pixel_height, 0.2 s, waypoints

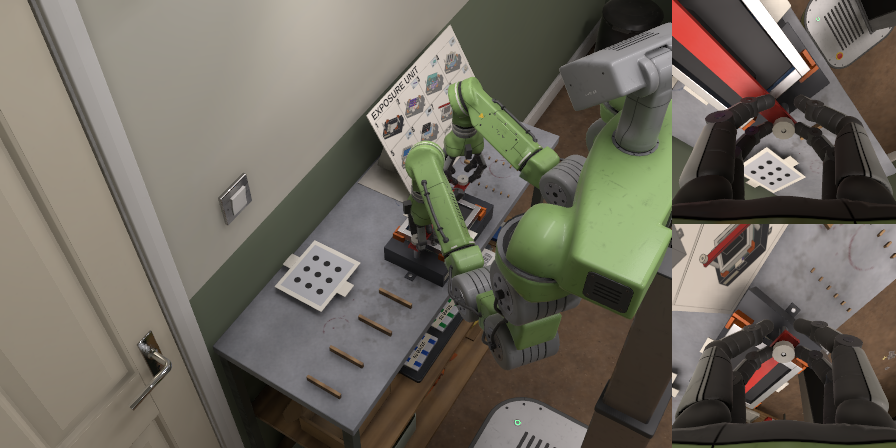R 211 1444 1370, 0 100 0, 99 0 13, 21, tips 18 -19 146, 18 19 147, -18 20 147, -18 -20 147. L 104 1443 1172, 1 100 0, 22 0 -98, 20, tips 19 18 147, 18 -18 146, -18 -20 147, -18 20 147. Base. Camera 1562, -6 76 65, 100 7 0

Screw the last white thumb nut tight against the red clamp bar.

R464173117500562500499t500501500i500499500m500497500r500504499 L423239118500562500499t500500500i500501500m500504499r500498499 B500500500
